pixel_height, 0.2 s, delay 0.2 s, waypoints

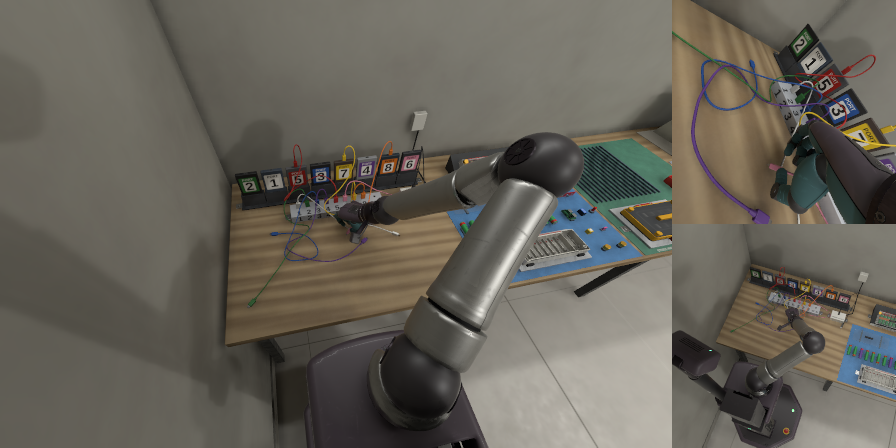R 42 730 544, 3 99 14, -78 -7 62, 10, tips 18 29 106, 18 65 108, 6 43 74, -10 40 66, -22 39 59. Base. Camera 760, 0 79 61, 100 0 0

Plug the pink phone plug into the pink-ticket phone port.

R348231008504502498499t500500500i500500500m500500500r500500500l500500499 B499500500
